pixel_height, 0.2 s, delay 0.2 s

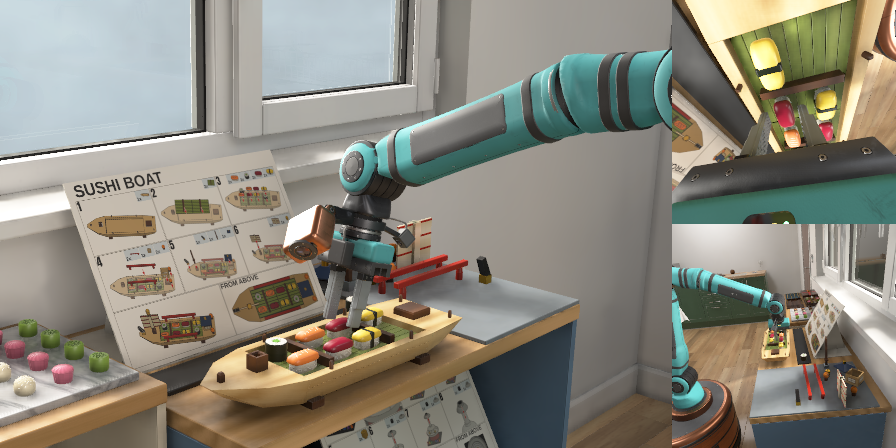R 21 524 1453, -20 96 -20, 71 0 -71, 39. Camera 596, 1 25 97, 100 -2 0

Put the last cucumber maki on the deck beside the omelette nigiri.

R350287092508498492500
